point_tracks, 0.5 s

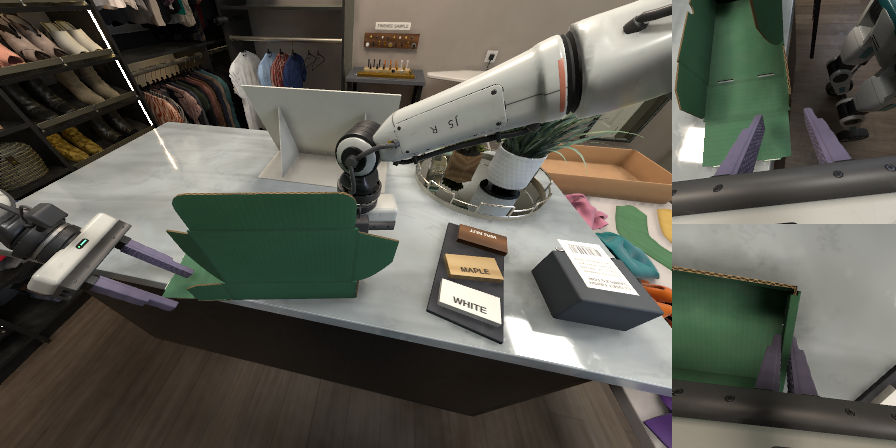R 36 80 502, 0 71 70, 100 -1 2, 9. L -306 122 444, 64 53 55, 2 71 -71, 58. Base. Head 0 45. Camera 434, 0 -71 -70
0: (355.0, 219.8, 0.418)
1: (344.9, 259.6, 0.502)
2: (358.1, 259.5, 0.502)
10: (101.0, 258.4, 0.377)
11: (165.9, 306.0, 0.416)
12: (184.9, 269.1, 0.471)
base: (0.000, 0.000, 0.000)
head: (0.001, 0.779)

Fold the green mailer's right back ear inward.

0: (367.4, 223.6, 0.412)
1: (357.1, 263.2, 0.497)
2: (366.3, 263.2, 0.497)
10: (77.9, 308.9, 0.323)
11: (153.9, 359.6, 0.360)
12: (178.0, 310.7, 0.416)
